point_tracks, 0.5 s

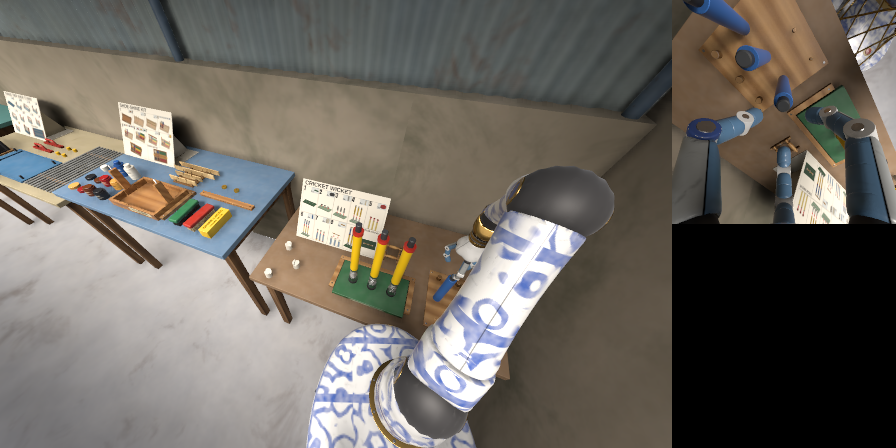R 416 147 767, -1 66 75, -100 1 -2, 56, tips 0 -36 146, 32 18 147, -32 18 147. Base. Camera 918, 0 -66 -75
0: (473.0, 245.4, 0.677)
1: (467.6, 265.9, 0.768)
2: (445.6, 266.2, 0.766)
3: (0.000, -0.036, 0.146)
4: (0.032, 0.018, 0.147)
5: (-0.032, 0.018, 0.147)
base: (0.000, 0.000, 0.000)

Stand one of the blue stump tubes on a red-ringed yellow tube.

0: (472.7, 251.9, 0.686)
1: (467.8, 271.4, 0.777)
2: (445.9, 271.7, 0.776)
4: (0.031, 0.018, 0.147)
5: (-0.032, 0.019, 0.146)
